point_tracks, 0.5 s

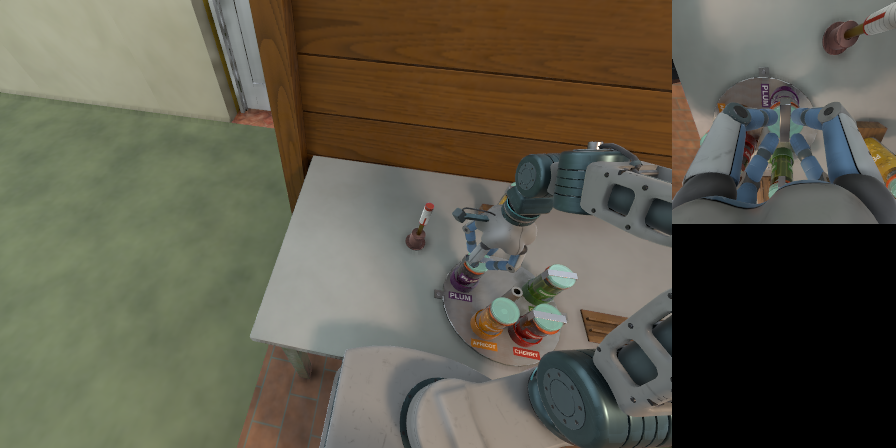R 335 73 692, 0 57 82, 82 -47 33, 32, tips 0 -25 158, 26 0 158, 0 26 158, -24 0 158. Base. Camera 758, 0 -57 -82
0: (506.2, 225.1, 0.593)
1: (474.3, 260.6, 0.684)
2: (489.1, 249.1, 0.701)
3: (0.000, -0.025, 0.158)
4: (0.026, 0.000, 0.158)
5: (0.000, 0.026, 0.158)
6: (-0.024, 0.000, 0.158)
base: (0.000, 0.000, 0.000)

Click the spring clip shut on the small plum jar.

0: (506.5, 224.3, 0.593)
1: (475.0, 259.6, 0.683)
2: (488.9, 248.8, 0.699)
3: (0.000, -0.023, 0.158)
4: (0.023, 0.000, 0.158)
5: (0.000, 0.024, 0.158)
6: (-0.024, 0.000, 0.157)
